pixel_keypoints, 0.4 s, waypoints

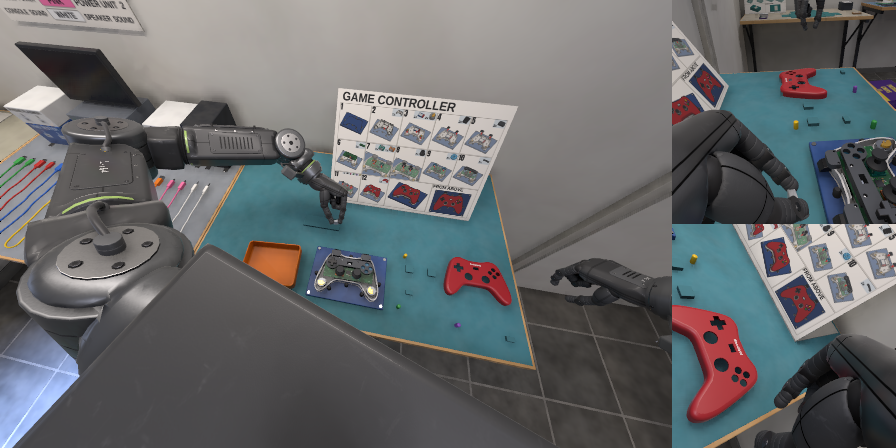R 448 129 440, 0 52 85, -36 -80 49, 12, tips 13 22 104, 13 56 105, 5 37 62, -8 34 55, -18 33 50. L 0 -12 559, 8 94 34, -100 9 -1, 1, tips 12 -29 105, 13 -49 106, 6 -38 53, -9 -35 47, -18 -35 43. Base. Head 29 59. Camera 565, 0 -52 -85

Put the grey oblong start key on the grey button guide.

R794564500731605503720587497t500500500i500500500m500500500r500499499l500500500 L517472449510544451516545449t502488496i502513496m500500500r500500500l500500500 B500500500
